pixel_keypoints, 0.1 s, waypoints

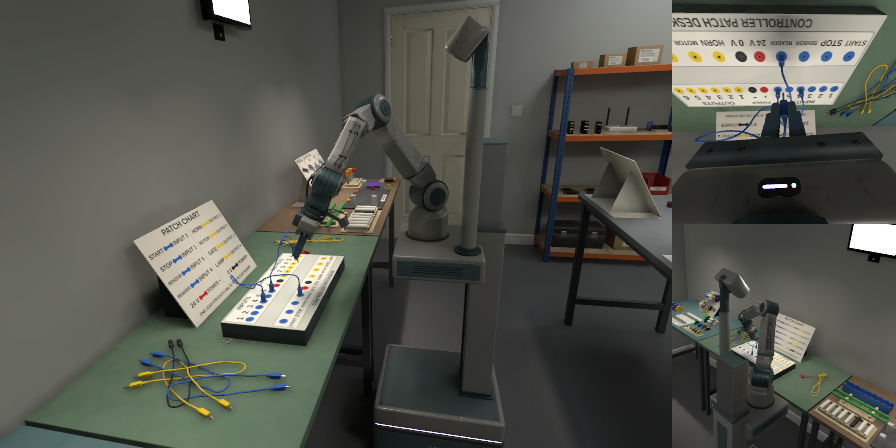R -111 80 1166, -39 85 36, -14 33 -93, 11. Base. Camera 639, -5 -95 -32

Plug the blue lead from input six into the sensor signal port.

R483529471460571471458575480 B500500499
